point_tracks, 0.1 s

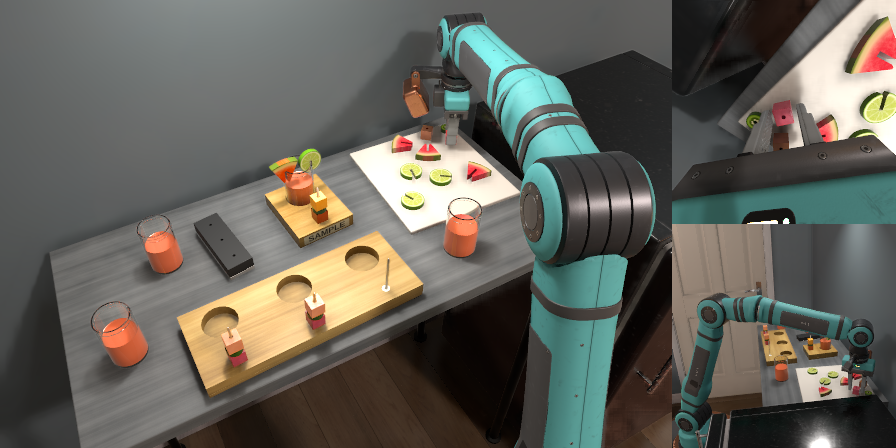R 254 -199 1202, 5 71 70, -10 70 -71, 35. Base. Camera 1625, -5 -71 -70
0: (455.7, 84.3, 1.118)
1: (449.4, 125.6, 1.221)
2: (450.6, 140.1, 1.182)
base: (0.000, 0.000, 0.000)

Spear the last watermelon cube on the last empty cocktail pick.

0: (455.7, 84.0, 1.118)
1: (449.6, 127.2, 1.216)
2: (450.4, 137.8, 1.187)
